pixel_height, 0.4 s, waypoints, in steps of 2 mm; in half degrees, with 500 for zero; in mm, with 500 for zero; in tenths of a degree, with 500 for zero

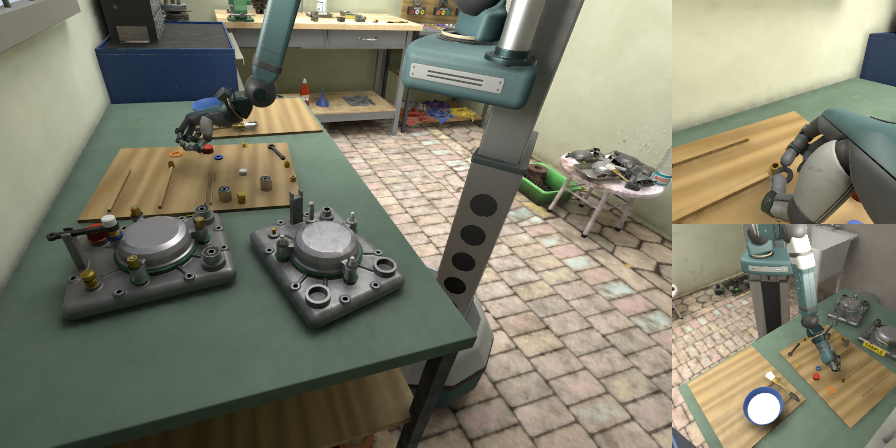R -348 392 813, -42 73 -54, -81 -3 58, 6, tips 18 31 107, 18 60 108, 6 44 67. Base. Camera 1251, 3 59 81, 100 -6 0

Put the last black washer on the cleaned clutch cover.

R186128463500494500494t500503499i500495498m500500498 B500500500
